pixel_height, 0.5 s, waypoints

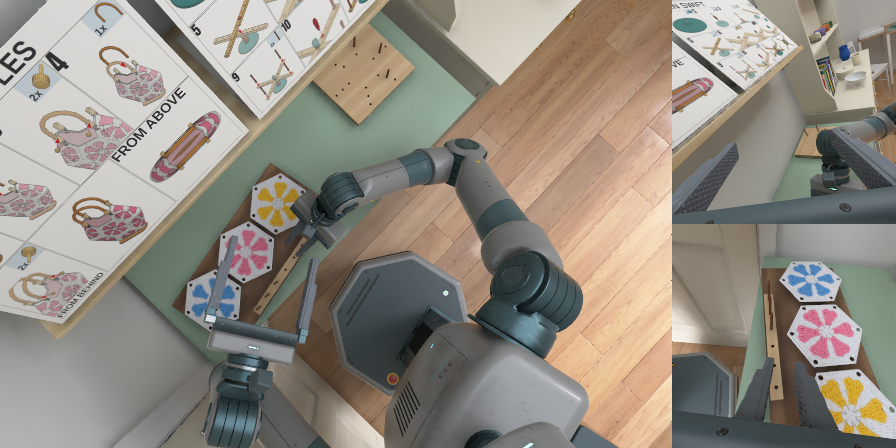R -112 1092 -1, -45 79 -42, -68 1 73, 28. L -110 723 -17, 18 29 94, 92 27 -27, 128. Camera 1201, -1 100 5, 100 1 0

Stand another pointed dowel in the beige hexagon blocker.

R280271109500472500500 L273255478500500500500
